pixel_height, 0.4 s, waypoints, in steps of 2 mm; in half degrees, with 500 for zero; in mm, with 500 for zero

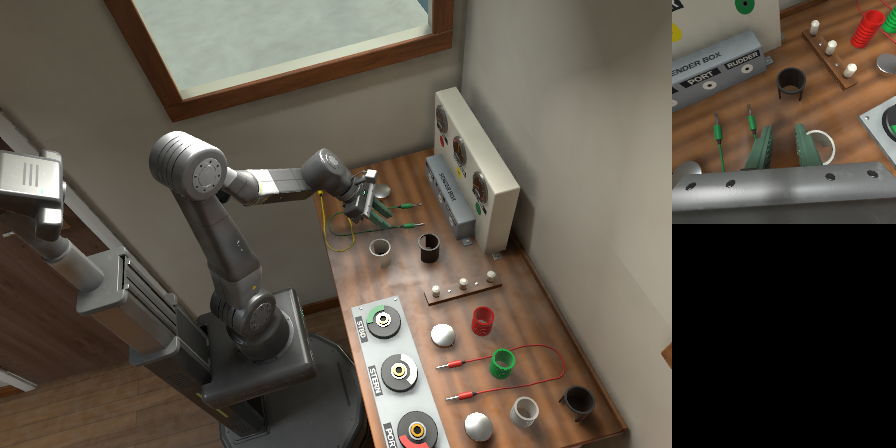R -20 951 728, 60 79 -14, -20 -3 -98, 27. Camera 1940, -12 79 60, 99 16 0

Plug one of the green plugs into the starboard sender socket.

R401215466504469506500
